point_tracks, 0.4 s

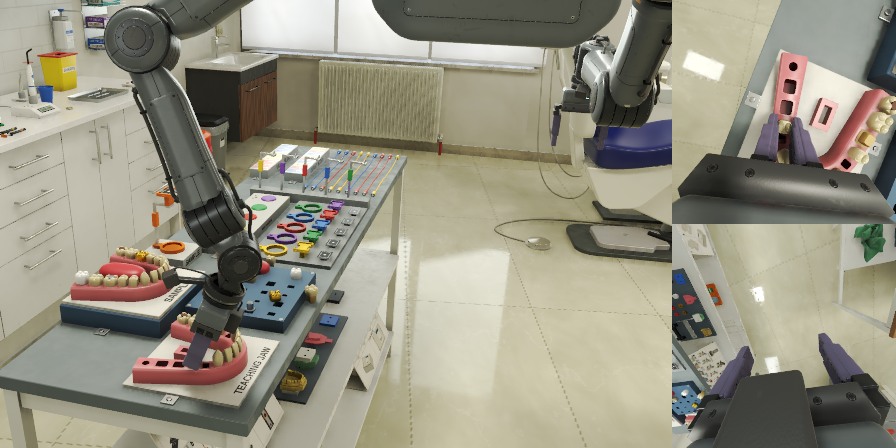R 566 -193 1583, -3 93 37, 97 11 -22, 94. L -242 227 1155, -41 85 34, 4 -35 93, 19. Base. Camera 690, 3 -93 -37
0: (584.4, 89.6, 1.539)
1: (550.9, 138.8, 1.595)
2: (601.8, 143.0, 1.570)
10: (218.5, 299.0, 1.115)
11: (196.4, 349.5, 1.174)
12: (190.9, 361.9, 1.137)
base: (0.000, 0.000, 0.000)

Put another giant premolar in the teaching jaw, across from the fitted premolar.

0: (584.5, 89.6, 1.539)
1: (550.9, 138.8, 1.595)
2: (601.8, 143.0, 1.570)
10: (218.3, 299.1, 1.115)
11: (197.4, 347.3, 1.181)
12: (189.7, 364.4, 1.130)
